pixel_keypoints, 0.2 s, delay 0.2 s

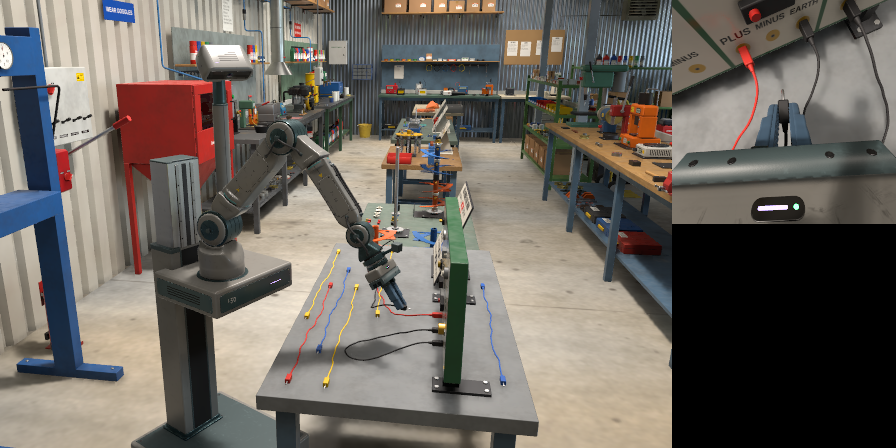R 179 223 1617, 50 87 -5, -49 23 -84, 12. Base. Camera 773, 0 -96 -28

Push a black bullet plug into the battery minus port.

R556586469580635480579640484 B500500500
